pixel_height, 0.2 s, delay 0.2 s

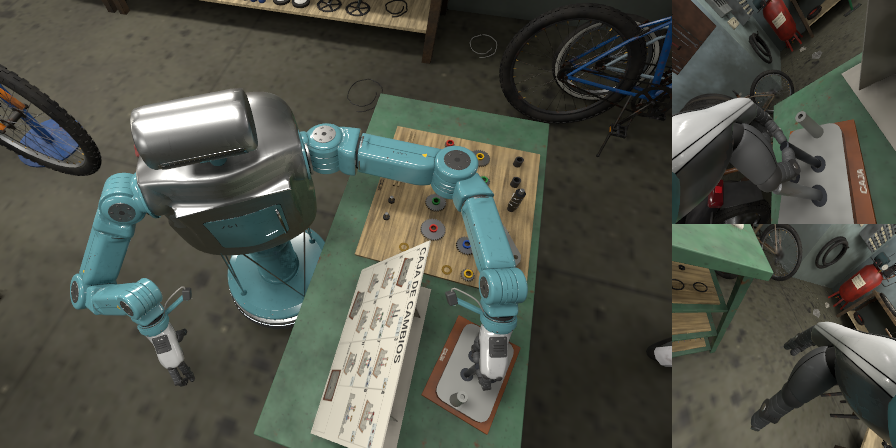R -435 1009 208, -3 100 9, 26 10 -96, 96, tips 15 -12 123, 21 106 124, 4 106 125. L 253 908 153, -2 100 -4, -3 4 100, 3, tips 19 -33 107, 18 -58 109, 6 -45 63. Base. Camera 1026, -5 87 49, 100 6 0

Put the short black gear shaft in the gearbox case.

R185354017500500500500 L475369104500500500497t501485493i504516489m500500500 B500500500
